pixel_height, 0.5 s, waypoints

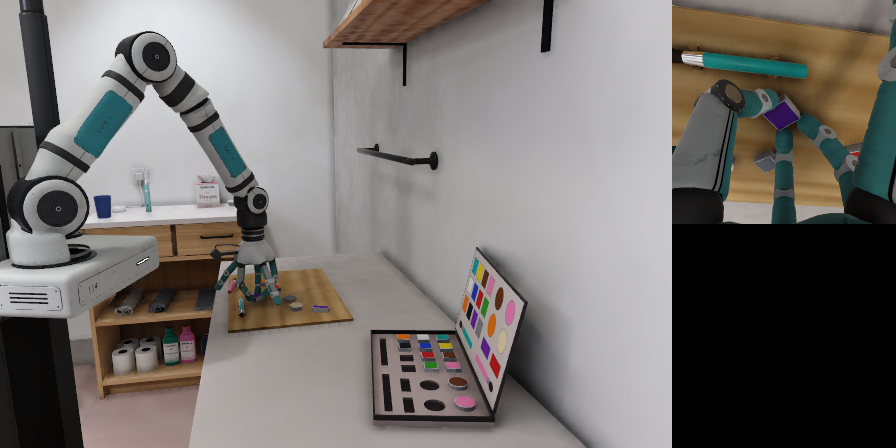R -220 439 1245, 0 100 0, 58 0 82, 27, tips 0 -22 146, 107 -35 134, 12 17 147, -13 18 146, -109 -36 133. Base. Camera 474, 0 20 98, 100 2 0

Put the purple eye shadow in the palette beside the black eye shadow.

R271289058500521500496t500502499i498501502m500497499r500499500l503501502 B500500500
